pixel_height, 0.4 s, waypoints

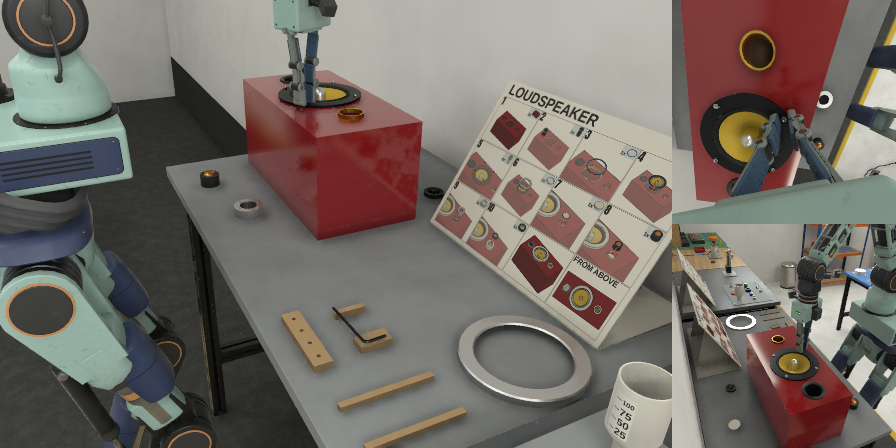R -59 323 1146, 1 100 -1, -62 0 -78, 16. Base. Camera 549, 0 47 88, 100 0 0

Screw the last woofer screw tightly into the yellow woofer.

R304092226500399501500 B500500500
